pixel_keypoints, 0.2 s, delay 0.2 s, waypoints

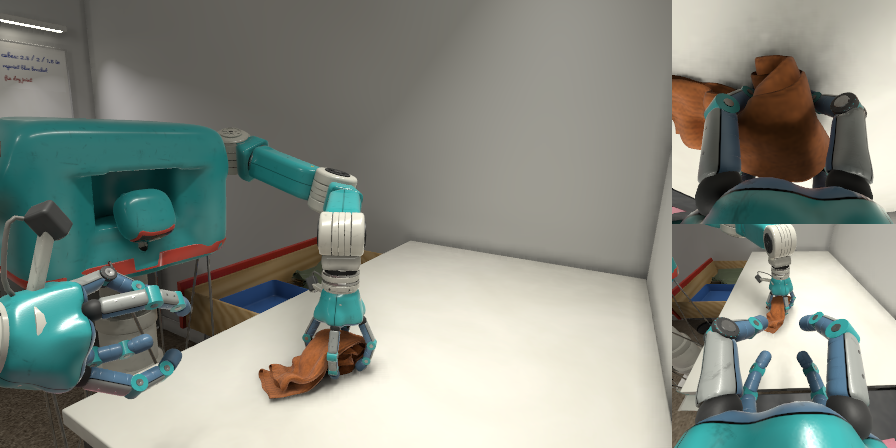R -166 95 391, 55 12 82, 45 79 -41, 50, tips 0 -32 123, 31 0 123, 0 31 123, -31 0 124. L 5 224 687, -2 98 20, 20 -19 96, 52, tips 0 34 123, 34 0 123, 0 -31 123, -34 0 123. Base. Camera 1177, 2 -98 -21

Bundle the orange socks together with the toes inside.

R168669504314605499332698503t500500500i499500500m500500500r501500500 L503601502504695480499713526t500484495i478500493m500521493r522500493 B500500500
